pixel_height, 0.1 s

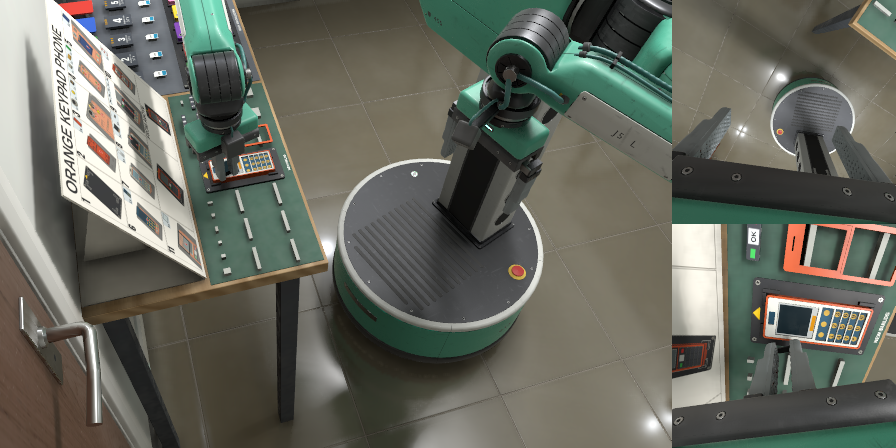R -132 851 727, 0 100 0, 81 0 58, 13. L 239 642 560, 0 100 0, -61 0 79, 110. Base. Camera 893, 6 81 59, 100 -7 0

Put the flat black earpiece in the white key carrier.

R232180042500518500498 L479174252 B500500500
